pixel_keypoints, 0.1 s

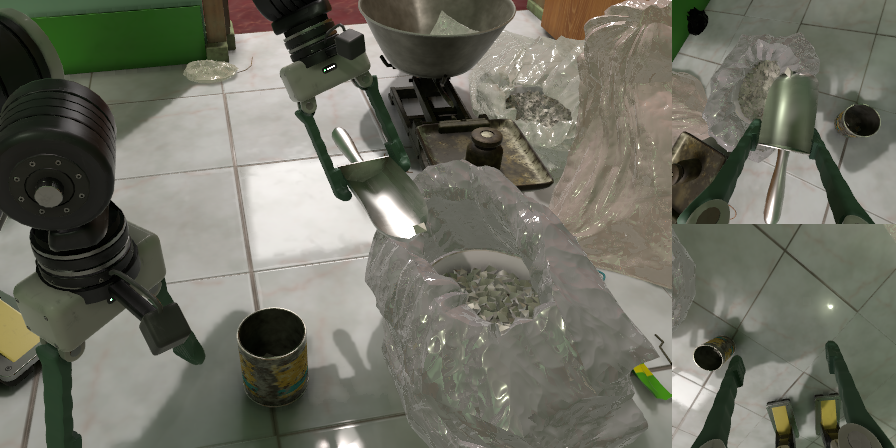R -175 151 584, 1 78 62, -55 52 -65, 124. L 43 -62 855, 40 88 24, -88 45 -16, 67. Camera 719, 0 -78 -62

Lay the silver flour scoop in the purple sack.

L544283497545438500599403506
